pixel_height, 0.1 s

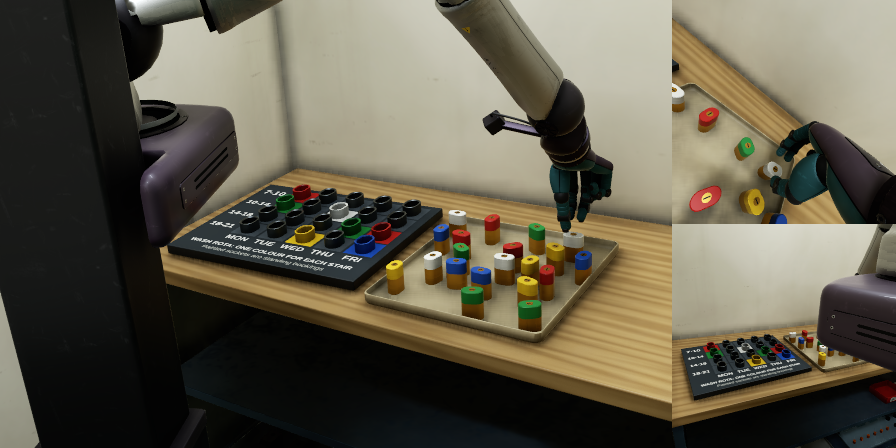R 310 552 1267, 0 100 0, 54 0 84, 28, tips 15 25 124, 23 69 126, 6 68 125, -10 40 66, -21 39 60. Camera 629, -3 39 92, 100 9 0

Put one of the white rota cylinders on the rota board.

R570228058500501499501t500500500i500500500m500500500l500500500
